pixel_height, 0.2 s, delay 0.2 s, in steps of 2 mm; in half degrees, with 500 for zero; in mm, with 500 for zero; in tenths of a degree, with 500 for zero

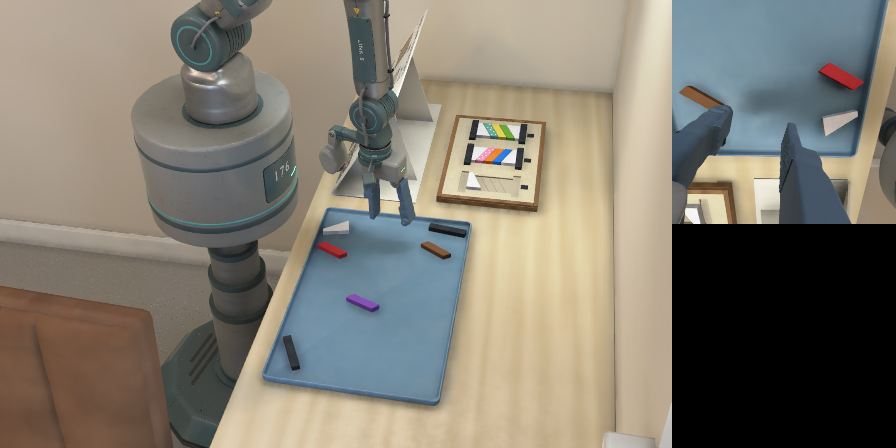R 29 1143 1456, 0 100 0, -87 0 49, 61. Base. Camera 1992, -3 63 78, 100 5 0

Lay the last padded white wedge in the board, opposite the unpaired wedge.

R347209420502550505500 B500500500
